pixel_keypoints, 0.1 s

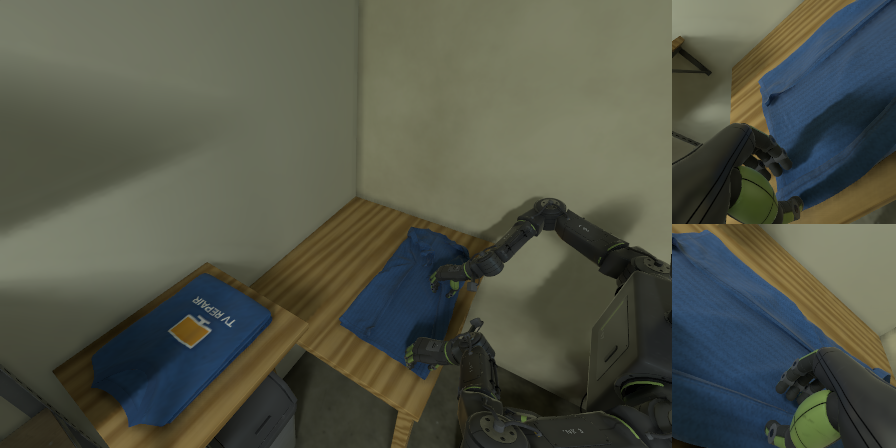R 384 247 1172, -2 78 63, -83 -36 42, 31, tips 15 24 124, 21 70 125, 4 70 125, -13 70 122, -28 72 109. L 259 412 961, -2 78 62, 83 36 -43, 31, tips 15 -24 124, 21 -70 125, 4 -69 125, -13 -70 122, -28 -72 109. Base. Camera 1745, -2 -80 -60

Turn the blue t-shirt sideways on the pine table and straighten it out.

R611569504612607502595596506t500500500i500499499m500500500r500500500l500500500 L594673505595714503575698507t500500500i500500500m500501500r500500500l500500500 B500500500
